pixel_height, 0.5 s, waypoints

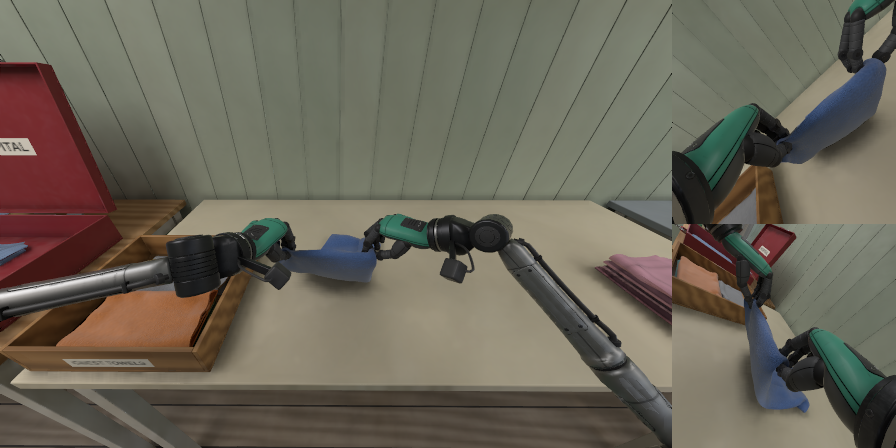R 83 330 371, -35 90 26, -73 -44 52, 0, tips 18 48 120, 26 59 126, 3 58 125, -13 52 122, -27 55 110. L -107 327 372, 14 90 42, -28 45 -85, 0, tips 17 -46 122, 22 -55 126, 4 -51 124, -13 -48 122, -28 -49 109. Base. Head 0 25. Camera 492, 0 56 83, 100 0 0

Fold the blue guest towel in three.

R374289113496493494500t502525486i493478490m501490495r500500500l500500500 L284287116492500503500t504470482i497523489m501509496r500499500l500500500 B500500500 E500500
